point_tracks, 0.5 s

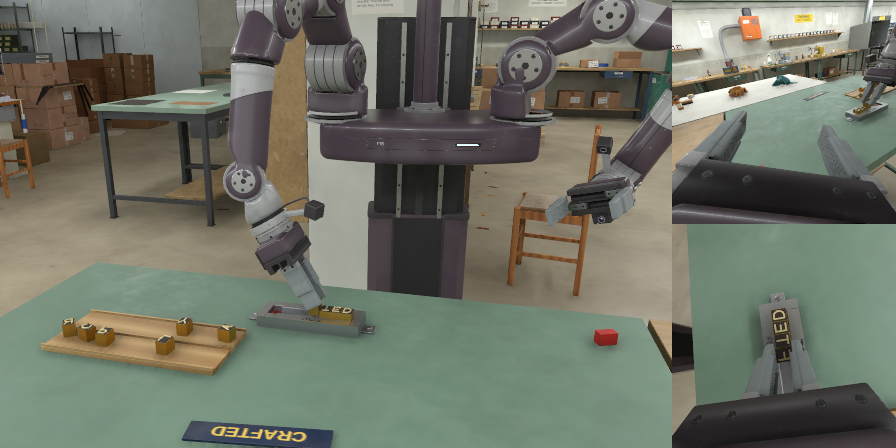R -37 121 965, 49 86 14, -24 29 -92, 21. L 412 -19 969, -63 31 -72, -72 11 68, 94. Base. Camera 1312, 0 -95 -31
0: (276.5, 234.1, 0.948)
1: (316.2, 290.9, 0.984)
2: (309.3, 301.1, 0.946)
10: (602.9, 192.2, 1.055)
11: (548.3, 215.4, 1.008)
12: (617.5, 207.0, 0.930)
base: (0.000, 0.000, 0.000)

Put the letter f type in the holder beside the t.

0: (277.5, 240.2, 0.950)
1: (315.3, 299.3, 0.977)
2: (311.9, 304.3, 0.958)
10: (602.9, 192.2, 1.055)
11: (548.3, 215.4, 1.008)
12: (617.5, 206.9, 0.930)
base: (0.000, 0.000, 0.001)
